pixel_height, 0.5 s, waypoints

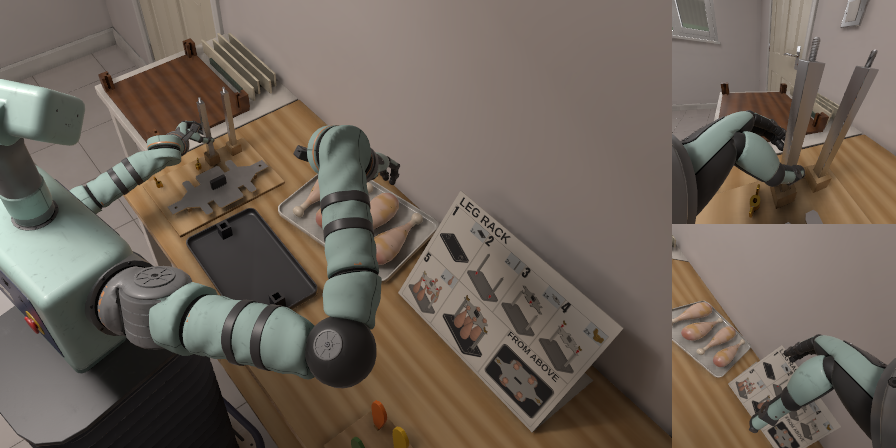R 58 813 742, 0 100 0, 67 0 74, 81, tips 13 -10 103, 18 89 104, 3 90 105. L -352 1152 1263, 64 61 46, 58 0 -82, 32, tips 13 -17 105, 20 -61 106, 5 -62 105. Base. Camera 1262, 0 77 64, 100 0 0

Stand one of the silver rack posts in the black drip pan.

R369192449500500500500 L205134110499499500488t500494500i500508500m500506500 B500500500
